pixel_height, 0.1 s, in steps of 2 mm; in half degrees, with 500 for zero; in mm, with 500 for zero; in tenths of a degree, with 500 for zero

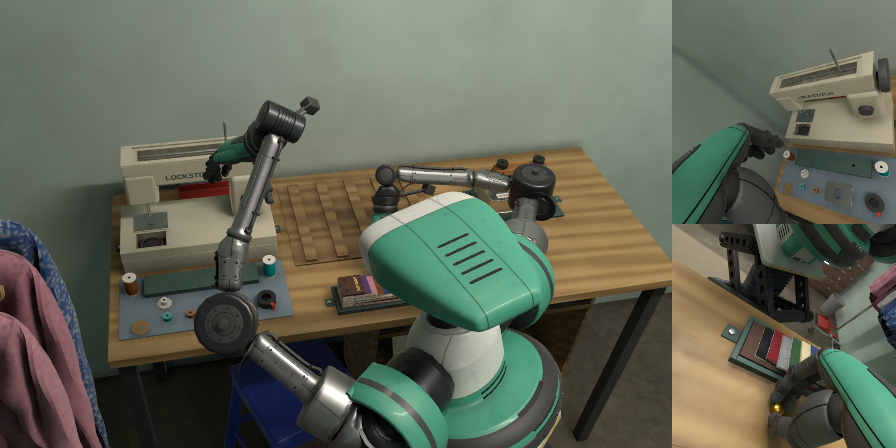R 172 1188 1166, 0 100 0, 3 0 -100, 8, tips 15 33 124, 24 56 125, 6 57 126, -10 40 66, -21 39 60. L -139 830 1017, 0 100 0, 80 0 -60, 96, tips 15 12 123, 21 -106 124, 4 -106 125, -13 -107 122, -28 -104 102. Base. Camera 1986, 3 67 74, 100 -4 0

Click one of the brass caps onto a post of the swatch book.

R388265399500500500499t500498500i500495500m500502500r500500500l500500500 L244184578 B500500500
